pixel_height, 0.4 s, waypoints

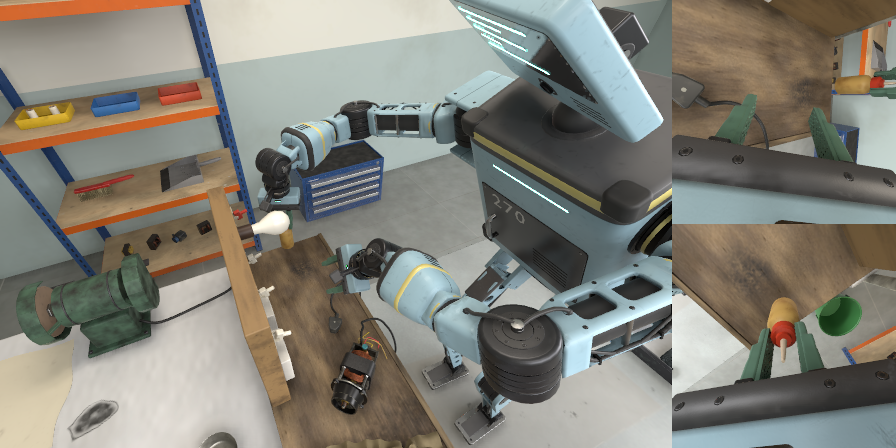R -174 643 741, 0 100 0, -100 0 1, 26. L -36 661 551, -61 71 35, -17 -55 82, 61. Camera 780, -2 66 75, 100 3 0

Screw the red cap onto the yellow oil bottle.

R277233097500509501474 L330292100521466453497
